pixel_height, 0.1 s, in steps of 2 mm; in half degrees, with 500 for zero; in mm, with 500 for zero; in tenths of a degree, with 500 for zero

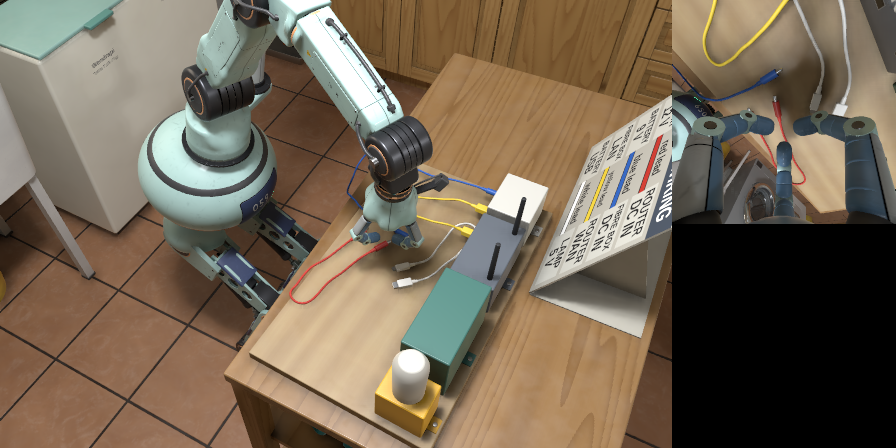R 60 885 727, -3 98 17, -13 17 -98, 25, tips 0 -20 133, 17 10 132, -18 11 133. Base. Camera 1825, -2 76 65, 100 3 0

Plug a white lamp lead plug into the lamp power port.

R389235471492533511499t500500500i500500500m500500500
